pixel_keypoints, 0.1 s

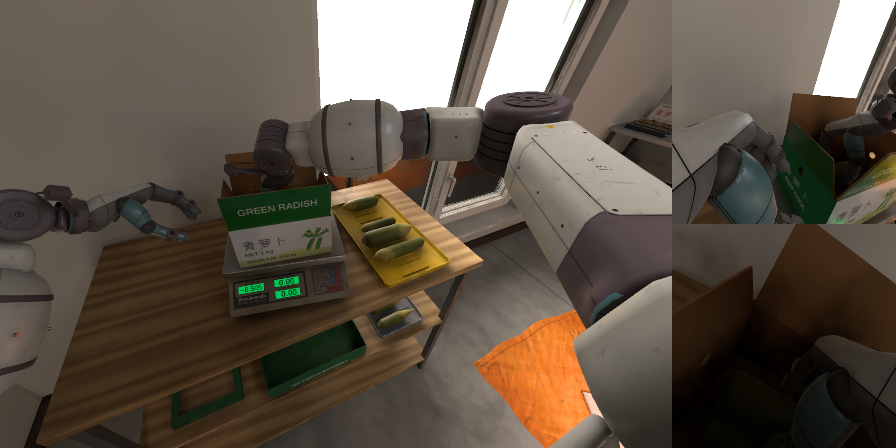R -165 -16 748, 5 87 48, -25 -46 85, 44, tips 21 24 153, 30 88 155, 6 89 155. L -346 -4 604, 70 45 55, 8 72 -69, 57, tips 21 -19 153, 30 -96 155, 6 -96 154. Base. Head -24 39. Camera 651, 0 -77 -63

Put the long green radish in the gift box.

R434430499442497504441484495t501500500i501501500m499501500 L291457499343517495355478503t499500501i500500499m500500500 B500500500 E501499
